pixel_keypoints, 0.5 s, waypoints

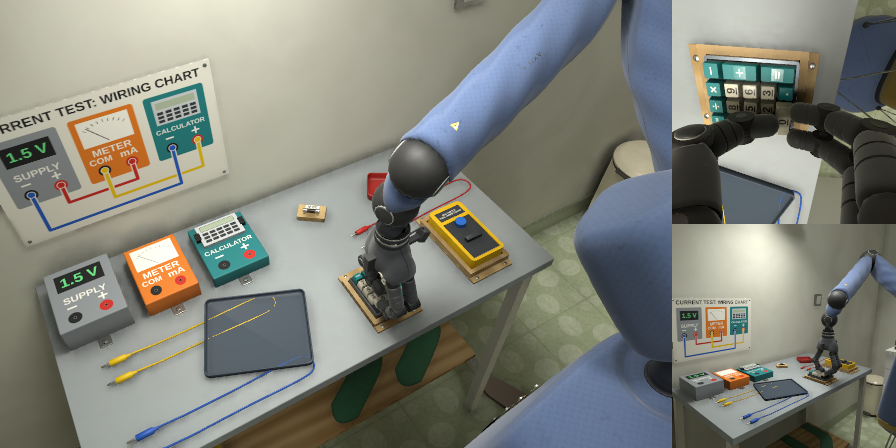R 92 143 1098, -1 67 74, 51 64 -58, 8, tips 0 -17 159, 15 14 161, -15 14 160. Camera 954, 1 -68 -74

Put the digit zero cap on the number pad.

R551554504541603505552621502t500497500i500503500m500503500
